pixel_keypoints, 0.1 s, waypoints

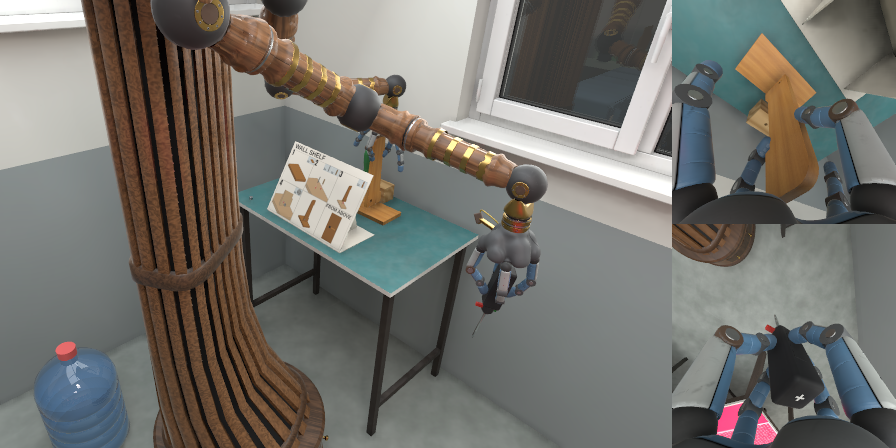R 382 160 1144, -5 86 51, 94 21 -26, 34, tips 0 -28 176, 30 -8 178, 13 26 176, -22 9 175. L 166 -271 1905, -17 81 57, -69 32 -65, 51, tips 0 34 177, 115 0 177, -1 -37 178, -116 0 177. Base. Camera 964, 5 -86 -50

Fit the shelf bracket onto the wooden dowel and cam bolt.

R670535500651596498667601502t501529482i449506460m492458471r536495474 L547355500536399502545394497t500468480i500500500m501548469r500500500 B500500500
